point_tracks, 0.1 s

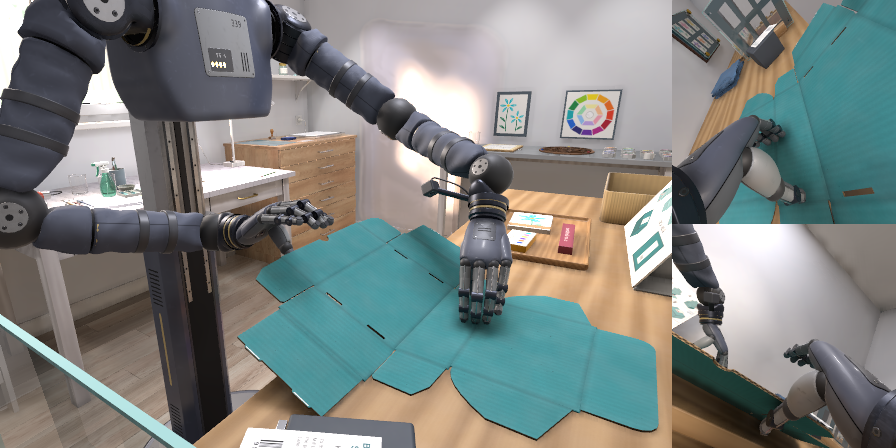R -37 39 668, 74 56 -37, 34 -79 -50, 96, tips 15 -10 124, 21 104 125, 4 104 125, -13 104 122, -28 103 103. L 223 128 689, 2 96 28, 35 -27 90, 84, tips 15 3 125, 21 -96 125, 4 -96 125, -12 -97 122, -28 -96 107. Base. Camera 1195, -2 -96 -29
0: (261.7, 206.4, 0.713)
1: (301.0, 273.1, 0.697)
2: (323.8, 218.2, 0.639)
3: (0.015, -0.010, 0.124)
4: (0.021, 0.104, 0.125)
5: (0.004, 0.104, 0.125)
6: (-0.013, 0.104, 0.122)
7: (-0.028, 0.103, 0.103)
10: (474.7, 231.0, 0.656)
11: (470.7, 286.9, 0.736)
12: (467.0, 314.2, 0.643)
13: (0.015, 0.003, 0.125)
14: (0.021, -0.096, 0.125)
15: (0.004, -0.096, 0.125)
16: (-0.012, -0.097, 0.122)
17: (-0.028, -0.096, 0.107)
base: (0.000, 0.000, 0.000)

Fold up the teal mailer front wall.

0: (263.3, 207.8, 0.711)
1: (302.5, 274.8, 0.695)
2: (325.7, 220.1, 0.637)
4: (0.021, 0.103, 0.125)
6: (-0.012, 0.104, 0.122)
10: (474.5, 237.5, 0.659)
11: (470.0, 291.5, 0.741)
12: (466.4, 320.5, 0.647)
13: (0.015, 0.001, 0.124)
15: (0.002, -0.103, 0.126)
17: (-0.028, -0.097, 0.106)
